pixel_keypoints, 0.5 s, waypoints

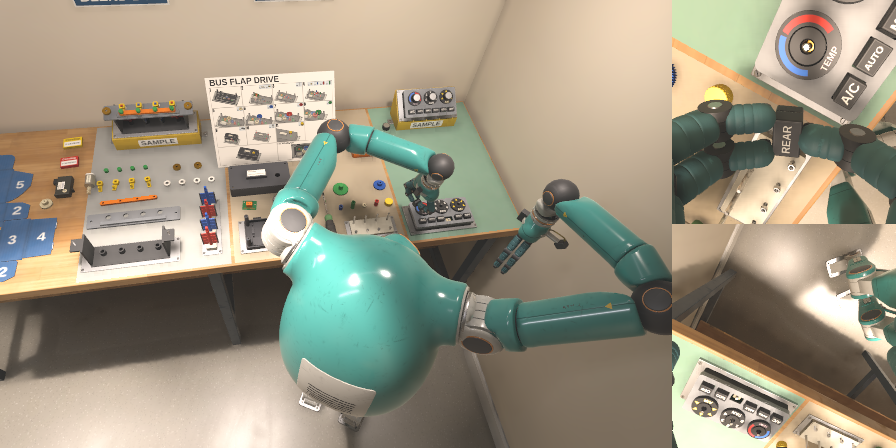R 475 67 1169, -8 55 83, -70 56 -44, 126, tips 0 -75 146, 12 74 147, -12 74 147. L 255 -69 1406, -11 35 93, 54 81 -24, 12, tips 0 16 129, 12 -13 130, -12 -13 130. Base. Camera 1217, 8 -55 -83

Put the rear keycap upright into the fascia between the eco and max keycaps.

R699499500692513500663561500i500500500m500500500 L618455524608483523606475522t500496498i500505498m500504498 B500500500
